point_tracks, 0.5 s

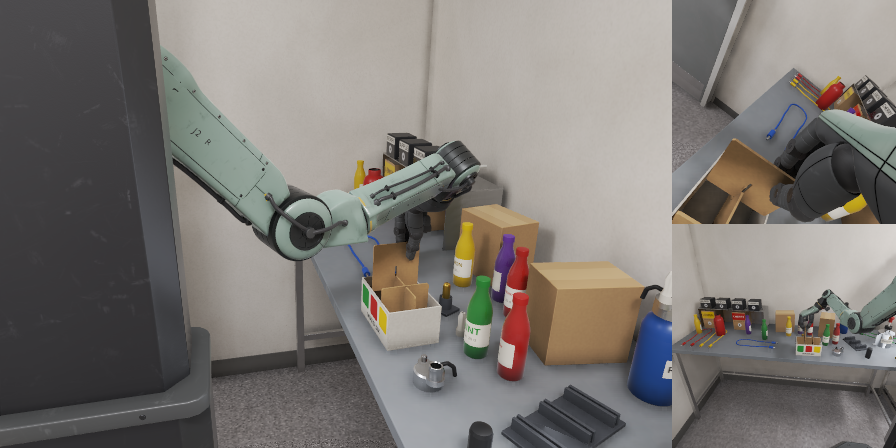R 161 58 1096, -3 92 39, -26 -38 89, 0, tips 20 46 148, 31 63 150, 8 63 150, -14 51 67. Base. Camera 590, 0 -94 -33
0: (412.5, 198.3, 1.050)
1: (409.3, 251.1, 1.087)
2: (405.9, 247.2, 1.105)
3: (0.020, 0.046, 0.148)
4: (0.031, 0.063, 0.150)
5: (0.008, 0.063, 0.150)
6: (-0.014, 0.051, 0.067)
base: (0.000, 0.000, 0.000)

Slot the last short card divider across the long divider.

0: (410.9, 225.7, 1.070)
1: (407.9, 276.5, 1.108)
2: (404.5, 272.3, 1.125)
3: (0.021, 0.061, 0.143)
4: (0.029, 0.055, 0.147)
5: (0.007, 0.056, 0.147)
